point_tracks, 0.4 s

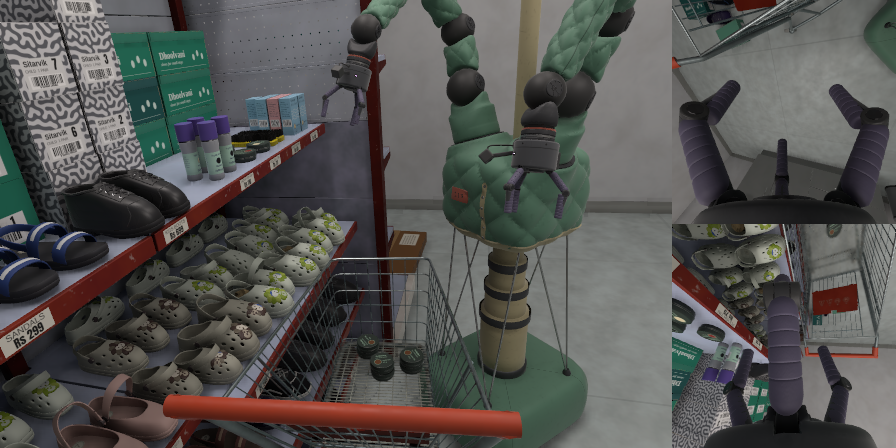R 20 -276 1195, -24 96 16, 97 23 10, 100. L 383 -18 890, -11 99 10, -3 -10 99, 102. Camera 1383, -10 -92 -39
0: (353.5, 76.5, 1.176)
1: (320.9, 115.7, 1.190)
2: (363.9, 126.8, 1.201)
10: (534.0, 154.2, 0.878)
11: (512.0, 211.6, 0.951)
12: (539.5, 216.5, 0.829)

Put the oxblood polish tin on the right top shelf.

0: (387.0, 76.6, 1.211)
1: (357.2, 115.8, 1.215)
2: (397.2, 125.1, 1.247)
10: (534.1, 154.1, 0.878)
11: (512.1, 211.6, 0.951)
12: (539.6, 216.4, 0.829)
